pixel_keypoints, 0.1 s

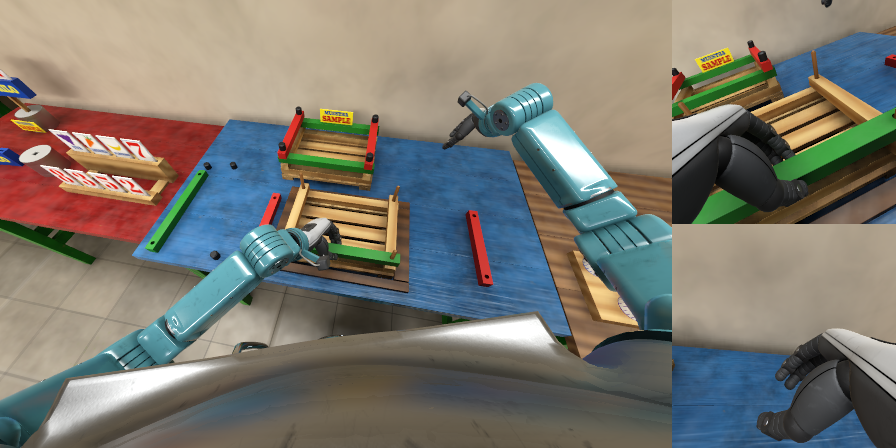R 323 -236 628, -33 26 91, 61 -67 42, 41, tips 15 19 124, 21 75 125, 4 75 125. L -3 62 569, 42 54 73, -18 84 -52, 22, tips 16 -27 125, 21 -64 126, 4 -65 125. Base. Camera 609, 0 -53 -85

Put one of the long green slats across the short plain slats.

R655327500610381503617366497t500500500i500500500m500500500 L474497498496548496499522503t500500500i500499500m500499500 B500500500
